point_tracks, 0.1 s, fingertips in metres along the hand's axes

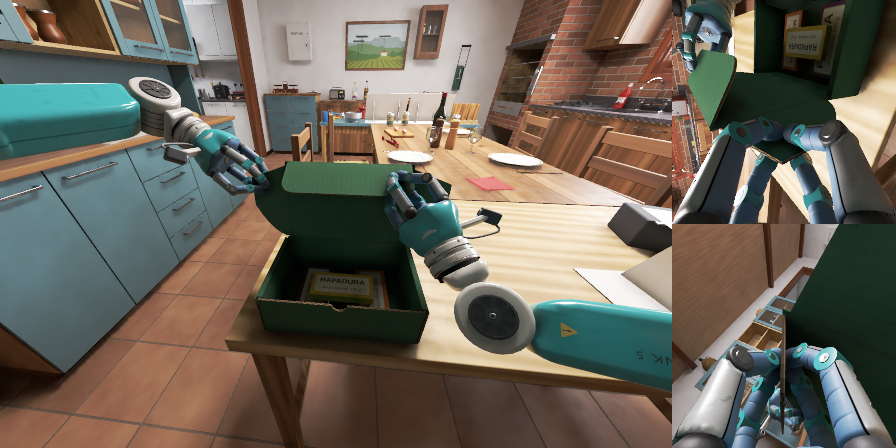R 98 -68 355, -33 -79 51, -63 59 50, 0, tips 0 -7 122, 7 0 121, 0 6 123, -9 0 121. L -135 -71 415, 80 58 17, -50 79 -36, 1, tips 0 9 120, 10 0 122, 0 -5 122, -6 0 123. Base. Head 5 32. Camera 1109, 0 -85 -53
0: (439.6, 243.6, 0.294)
1: (401.6, 175.5, 0.350)
2: (391.6, 184.3, 0.360)
3 thumb: (0.000, -0.007, 0.122)
4 index: (0.007, 0.000, 0.121)
5 middle: (0.000, 0.006, 0.123)
6 ring: (-0.009, 0.000, 0.121)
10: (204.3, 143.0, 0.395)
11: (258.7, 188.6, 0.411)
12: (265.6, 180.4, 0.419)
13 thumb: (0.000, 0.009, 0.120)
14 index: (0.010, 0.000, 0.122)
15 middle: (0.000, -0.005, 0.122)
16 ring: (-0.006, 0.000, 0.123)
base: (0.000, 0.000, 0.000)
head: (0.093, 0.555)

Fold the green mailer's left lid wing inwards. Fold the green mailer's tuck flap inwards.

0: (437.9, 247.5, 0.304)
1: (402.3, 178.8, 0.356)
2: (392.7, 187.0, 0.367)
3 thumb: (0.000, 0.015, 0.105)
4 index: (-0.017, 0.000, 0.101)
5 middle: (0.000, -0.026, 0.093)
6 ring: (0.017, 0.000, 0.101)
10: (203.9, 142.3, 0.395)
11: (258.4, 187.8, 0.412)
12: (265.1, 179.9, 0.419)
13 thumb: (0.000, -0.007, 0.109)
14 index: (-0.020, -0.001, 0.098)
15 middle: (0.000, 0.026, 0.093)
16 ring: (0.028, -0.001, 0.092)
head: (0.095, 0.555)
